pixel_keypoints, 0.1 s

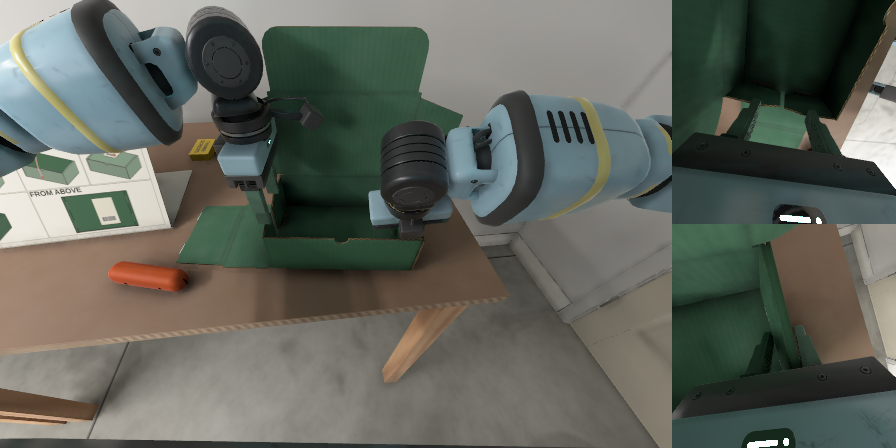R 130 6 460, 23 33 92, 97 -10 -20, 31. L -113 -38 412, 1 67 75, -2 75 -67, 63. Base. Camera 371, 0 -67 -75

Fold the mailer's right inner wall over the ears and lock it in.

R571479547557513536580510541 L415373528428495527437448517
